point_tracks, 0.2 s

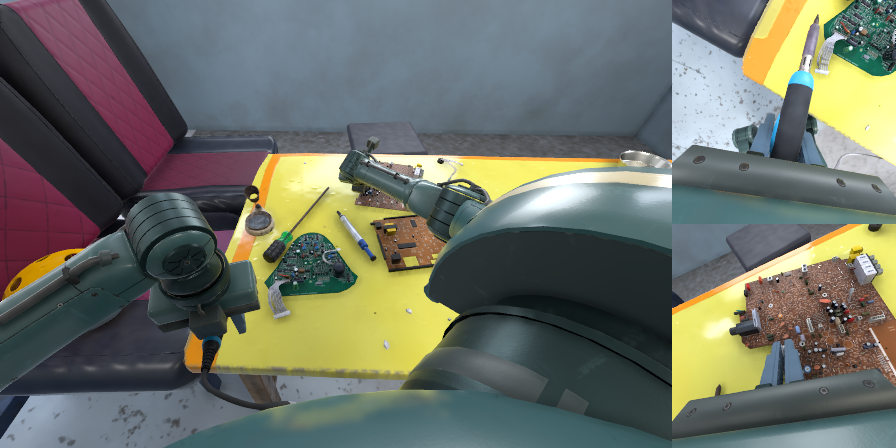R 86 -126 907, 20 3 98, 96 20 -20, 5. L -155 147 430, -4 65 76, 96 -19 21, 27. Base. Head -42 44. Camera 1166, 0 -72 -69
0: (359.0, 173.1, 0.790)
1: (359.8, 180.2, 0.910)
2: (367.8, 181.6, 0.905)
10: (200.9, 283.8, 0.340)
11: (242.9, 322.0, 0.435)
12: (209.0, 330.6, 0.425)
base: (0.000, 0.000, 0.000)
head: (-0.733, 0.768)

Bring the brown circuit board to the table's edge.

0: (359.3, 168.5, 0.781)
1: (360.7, 176.3, 0.900)
2: (367.4, 177.5, 0.896)
10: (200.5, 283.7, 0.339)
11: (233.4, 324.4, 0.432)
12: (218.6, 328.1, 0.428)
